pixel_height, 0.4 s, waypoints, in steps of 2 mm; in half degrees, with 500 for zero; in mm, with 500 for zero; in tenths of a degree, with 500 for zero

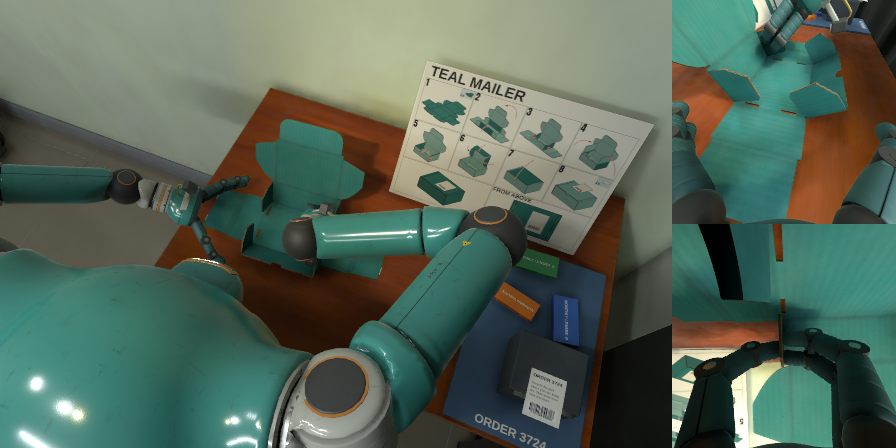R -14 855 466, 21 77 60, -95 1 33, 0, tips 0 -10 129, 12 5 130, -12 5 131. L -223 855 458, 90 42 -12, -12 -1 -99, 126, tips 0 101 126, 12 -99 131, -12 -99 131. Base. Camera 1644, -1 89 46, 100 1 0

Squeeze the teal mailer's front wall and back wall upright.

R334216394500500499500t500514489i500489495m500486488 L248225388500500500500t500501499i500497497m500497497 B500500500
